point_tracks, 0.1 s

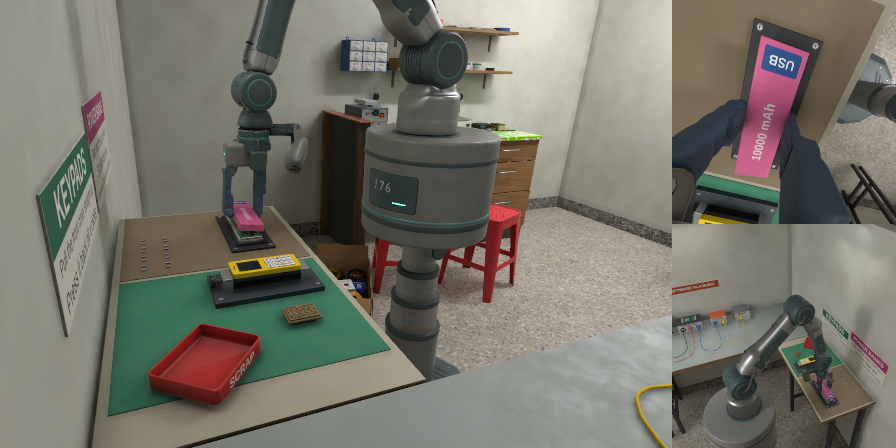R -177 -28 957, -5 94 32, 92 -8 38, 45. Base. Camera 351, 3 -94 -34
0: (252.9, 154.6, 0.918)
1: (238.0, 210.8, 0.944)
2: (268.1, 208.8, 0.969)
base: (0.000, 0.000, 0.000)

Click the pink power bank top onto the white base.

0: (253.2, 156.0, 0.920)
1: (240.5, 212.0, 0.948)
2: (266.1, 210.3, 0.969)
